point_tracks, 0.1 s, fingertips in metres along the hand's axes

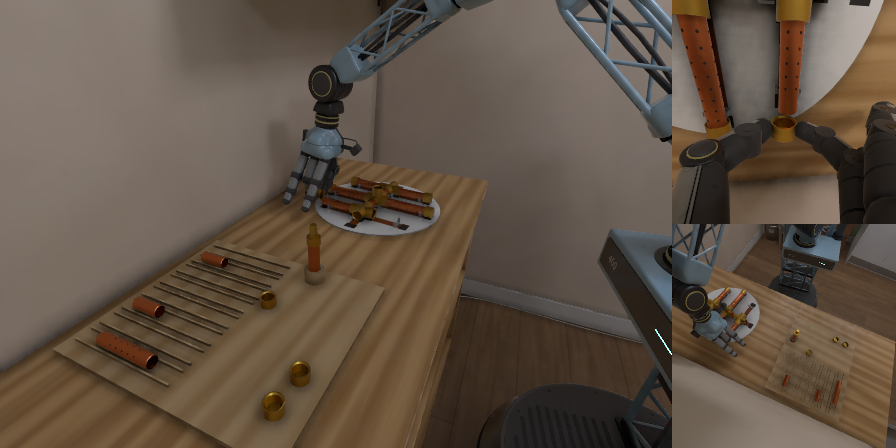R -45 -91 1008, -12 87 48, -53 35 -77, 23, tips 0 -24 175, 30 103 173, 0 22 177, -30 102 174. Base. Camera 437, 1 -88 -47
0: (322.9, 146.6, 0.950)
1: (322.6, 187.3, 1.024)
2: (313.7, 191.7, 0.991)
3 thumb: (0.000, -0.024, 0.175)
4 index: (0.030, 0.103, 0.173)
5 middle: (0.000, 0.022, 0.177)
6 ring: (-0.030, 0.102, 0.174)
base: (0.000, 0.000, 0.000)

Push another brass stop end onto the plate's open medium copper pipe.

0: (322.8, 148.1, 0.949)
1: (321.0, 189.4, 1.018)
2: (315.2, 192.4, 0.996)
3 thumb: (0.000, -0.016, 0.173)
4 index: (0.030, 0.108, 0.170)
5 middle: (0.000, 0.009, 0.173)
6 ring: (-0.030, 0.108, 0.170)
